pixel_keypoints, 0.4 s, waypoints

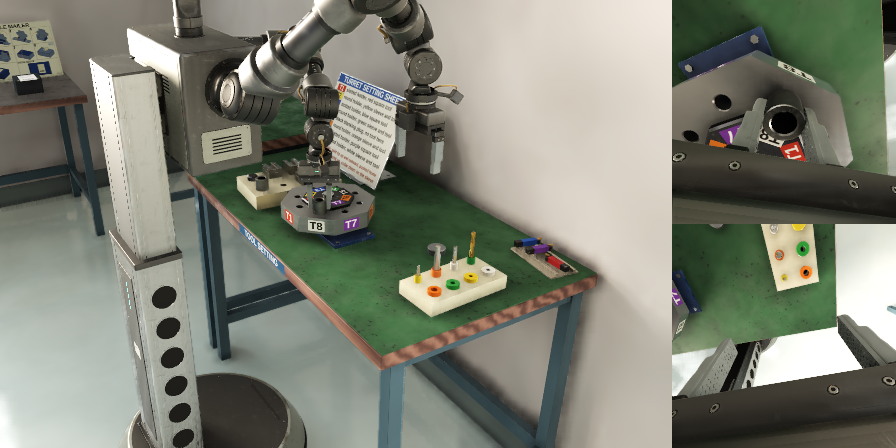R 178 -141 1483, 0 89 45, 54 38 -75, 110. L -45 -55 1870, 0 90 44, -100 -3 5, 38. Base. Camera 889, 0 -89 -45

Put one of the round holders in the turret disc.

R583323500 L482409500474469500491470501 B500500500
